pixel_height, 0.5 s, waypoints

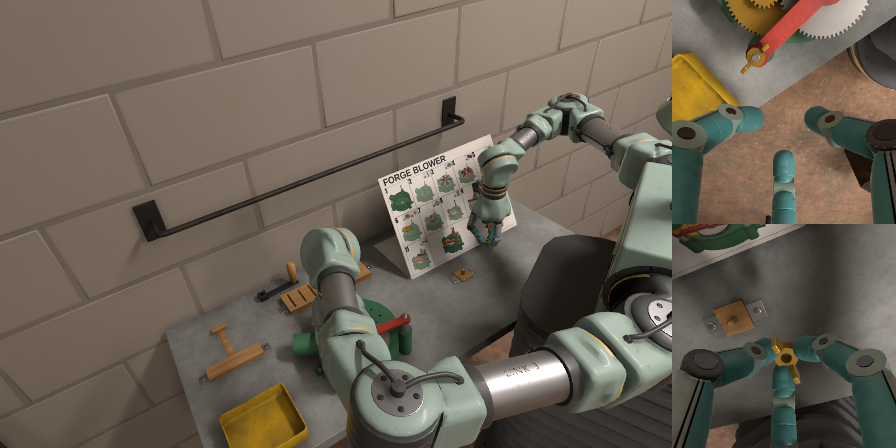R 336 768 922, 0 100 1, 95 0 -32, 13, tips 0 -13 147, 14 9 147, -12 7 146. L -52 676 523, 0 100 0, 91 0 42, 36, tips 0 26 146, 22 -13 147, -23 -13 147. Base. Camera 876, -6 59 81, 100 10 0

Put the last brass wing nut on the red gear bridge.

R444271142501493500487t500506497i491494496m506497497 L342347200500500500499t500500500i500501499m500500500 B500500500
